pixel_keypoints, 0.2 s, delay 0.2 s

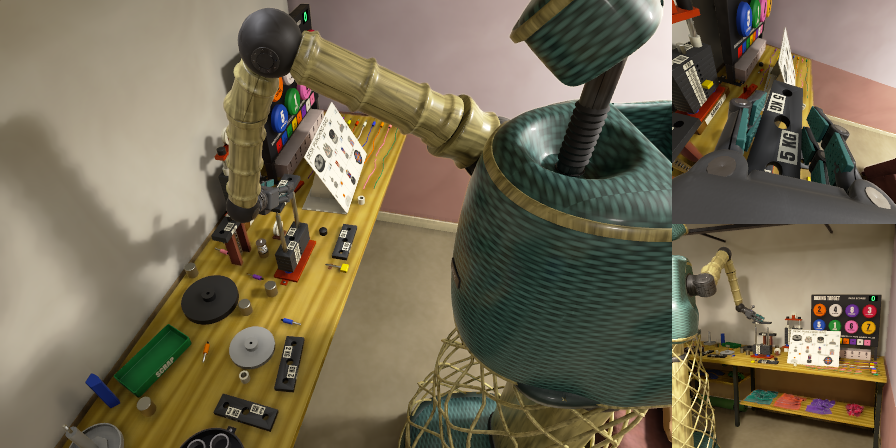R -175 -108 1368, 31 -27 91, 95 16 -27, 56. Base. Camera 1194, -7 -72 -69

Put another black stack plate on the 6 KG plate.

R428470513435454511454459513 B500500500
